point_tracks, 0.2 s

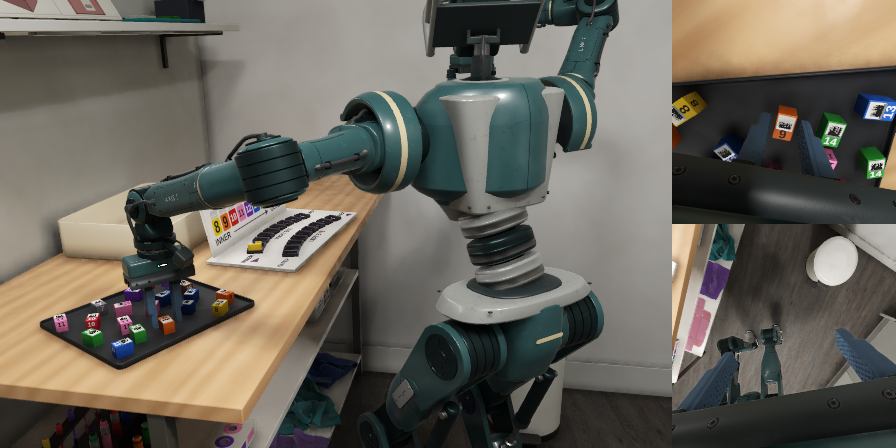R 356 -326 1625, 4 96 29, 89 -17 43, 110. L -301 165 1085, 4 95 30, -83 20 -52, 31. Base. Camera 1314, -4 -96 -29
0: (471.1, 52.5, 1.590)
1: (450.0, 101.6, 1.597)
2: (489.0, 97.6, 1.653)
10: (156.0, 252.7, 1.049)
11: (150.2, 320.6, 1.072)
12: (178.6, 312.6, 1.098)
base: (0.000, 0.000, 0.000)

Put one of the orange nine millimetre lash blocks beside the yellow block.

10: (155.9, 252.8, 1.049)
11: (154.4, 319.5, 1.075)
12: (174.5, 313.8, 1.094)
